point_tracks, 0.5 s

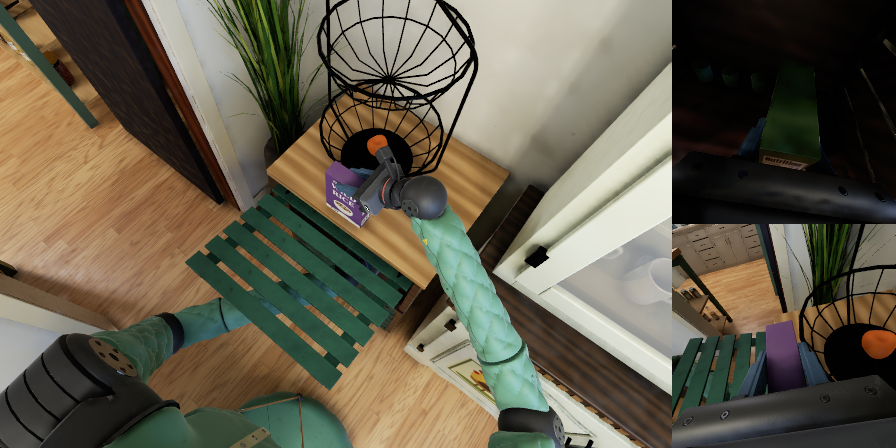R 27 -98 906, -66 -24 71, 62 -71 33, 40. L 136 72 1282, 54 -37 76, 77 58 -27, 45. Camera 1731, 0 -42 -91
0: (387.3, 189.1, 0.821)
1: (339.0, 188.4, 0.896)
2: (355.2, 170.4, 0.916)
10: (359.2, 262.4, 1.191)
11: (386.0, 251.8, 1.273)
12: (369.7, 239.8, 1.291)

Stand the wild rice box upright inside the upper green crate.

0: (387.7, 189.2, 0.818)
1: (339.5, 188.1, 0.894)
2: (355.1, 170.8, 0.913)
10: (359.1, 262.4, 1.191)
11: (385.4, 251.5, 1.274)
12: (369.9, 240.1, 1.291)
